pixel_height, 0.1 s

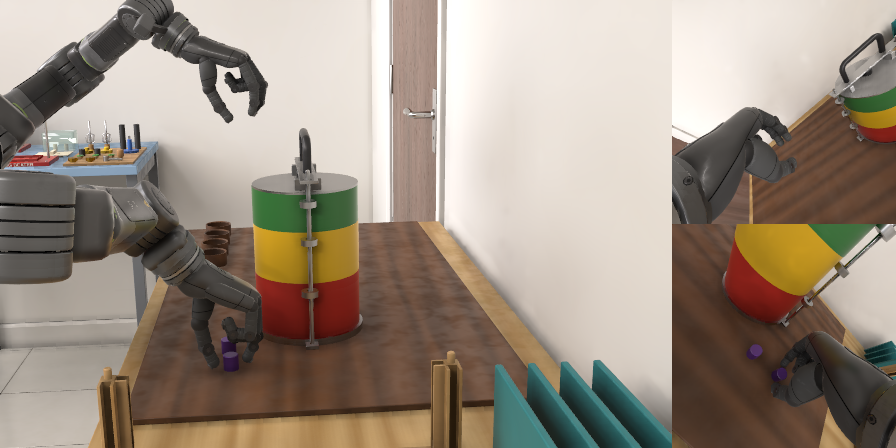R -144 428 1046, 0 100 0, 94 0 35, 17, tips 15 24 125, 15 69 125, 6 44 75, -10 40 66, -21 39 60. L -161 154 1429, 26 97 -2, -96 26 7, 26, tips 15 -26 124, 23 -68 125, 6 -67 125, -10 -40 67, -21 -39 59. Base. Camera 456, 0 24 97, 100 2 0

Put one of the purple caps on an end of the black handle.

R230354028500500500498t500503500i500497500m500500500l501500499 L239110302500500500501t500500500i501500500m500501500r500500500l500500499 B500500500
